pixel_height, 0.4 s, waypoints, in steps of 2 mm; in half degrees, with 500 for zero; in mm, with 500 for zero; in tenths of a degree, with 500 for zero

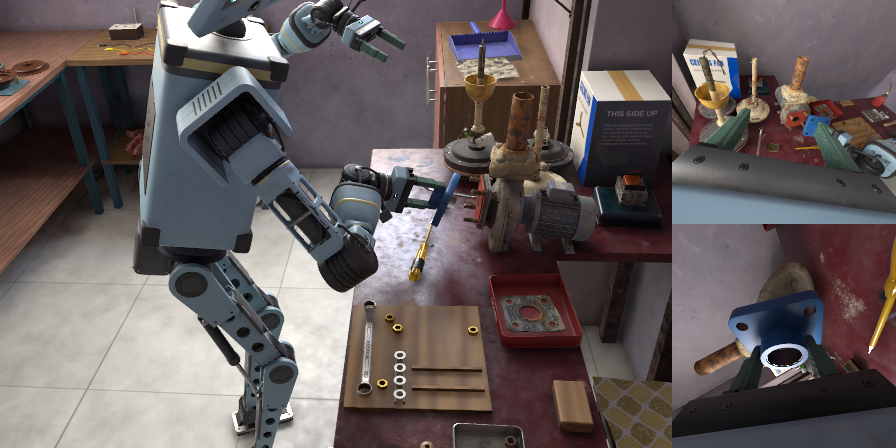R 196 864 1419, 96 27 8, -28 94 18, 56. L 110 593 1706, 79 39 -48, -52 0 -85, 90. Base. Camera 1773, -3 55 83, 100 6 0

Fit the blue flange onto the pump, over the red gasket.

R434187450481475486490 L390050590500500500500 B500500500
